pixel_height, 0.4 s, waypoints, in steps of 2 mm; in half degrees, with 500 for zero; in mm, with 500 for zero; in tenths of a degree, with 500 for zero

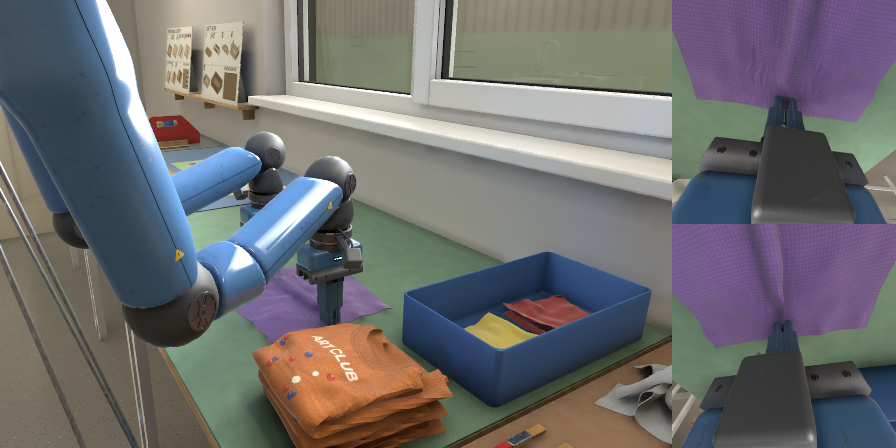R -9 416 778, 0 100 0, 84 0 54, 2. L -128 409 965, 0 100 -1, -85 0 -53, 7. Base. Camera 1209, 0 32 95, 100 0 0

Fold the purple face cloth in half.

R329315396500500500498 L269262404500500500522 B500500500
